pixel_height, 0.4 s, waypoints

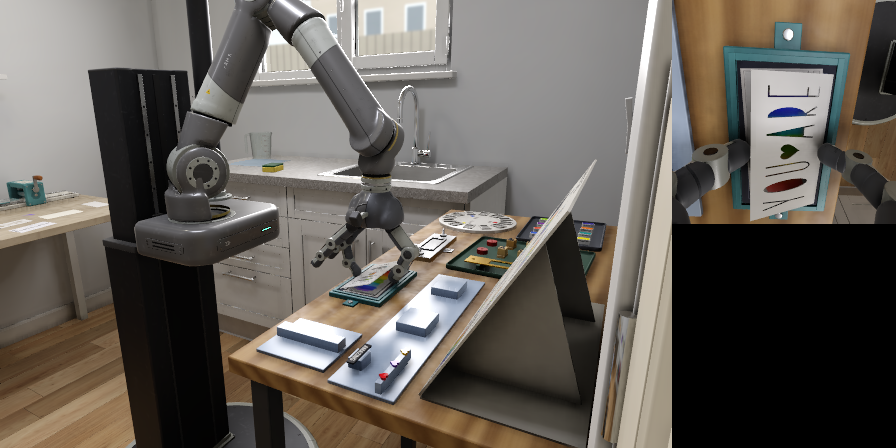R 72 351 909, -1 100 1, -85 -1 52, 63, tips 0 -44 166, 30 124 157, 0 43 171, -30 125 157. Camera 379, -1 26 97, 100 2 0

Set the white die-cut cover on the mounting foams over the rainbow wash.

R374269033500500500501t500500502i500501499m500500499r500499500
